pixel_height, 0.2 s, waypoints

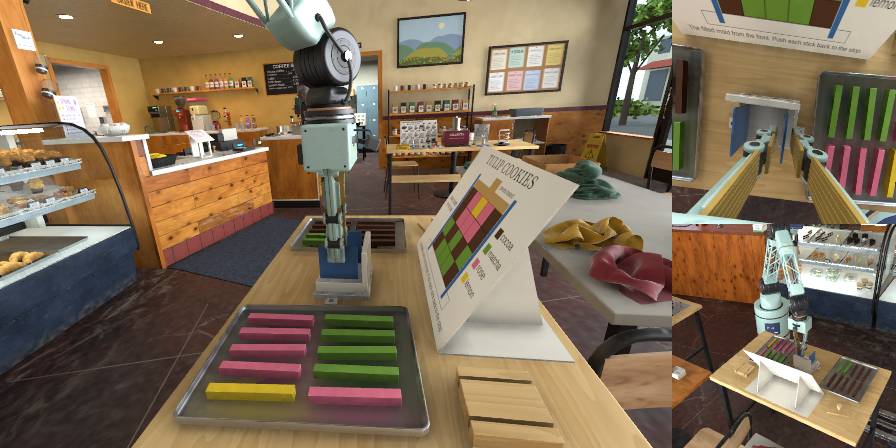R -11 263 604, 0 100 0, -16 0 -99, 25. Base. Camera 367, -2 33 94, 100 5 0

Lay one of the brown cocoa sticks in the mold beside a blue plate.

R336240117 B500500500
